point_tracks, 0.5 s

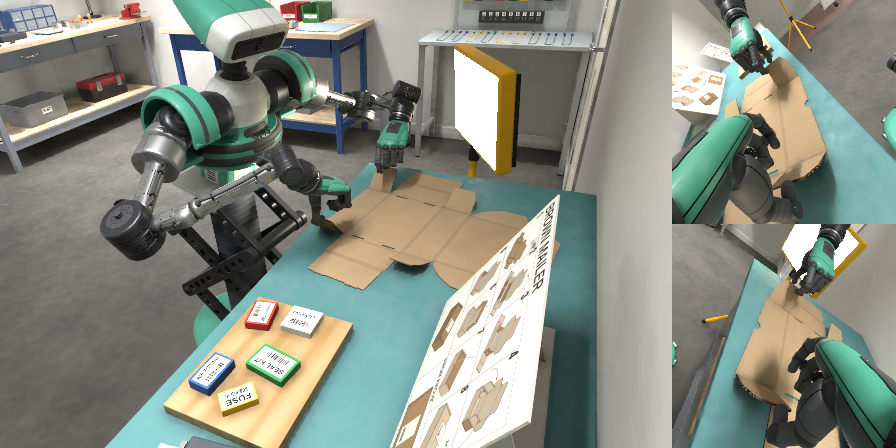R -12 -16 1095, 14 81 57, 66 -51 55, 26, tips 15 20 105, 16 78 108, 6 44 74, -10 40 66, -21 39 60. L 136 -144 1290, 1 90 44, 43 -40 81, 26, tips 16 -19 106, 16 -77 107, 6 -44 75, -10 -40 66, -21 -39 59. Base. Camera 616, -5 -85 -53
0: (322.0, 171.3, 1.027)
1: (323.3, 221.1, 1.083)
2: (336.4, 211.3, 1.108)
3: (0.015, 0.020, 0.105)
4: (0.016, 0.078, 0.108)
5: (0.006, 0.044, 0.074)
6: (-0.010, 0.040, 0.066)
7: (-0.021, 0.039, 0.060)
10: (386.2, 127.2, 1.238)
11: (387.4, 167.9, 1.309)
12: (381.6, 173.1, 1.271)
13: (0.016, -0.019, 0.106)
14: (0.016, -0.077, 0.107)
15: (0.006, -0.044, 0.075)
16: (-0.010, -0.040, 0.066)
17: (-0.021, -0.039, 0.059)
base: (0.000, 0.000, 0.000)

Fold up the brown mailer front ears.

0: (328.2, 165.8, 1.038)
1: (328.9, 215.1, 1.095)
2: (343.1, 205.6, 1.119)
3: (0.018, 0.018, 0.105)
10: (383.0, 128.5, 1.219)
11: (383.5, 169.8, 1.289)
12: (378.7, 175.1, 1.251)
13: (0.017, -0.019, 0.105)
14: (0.016, -0.078, 0.107)
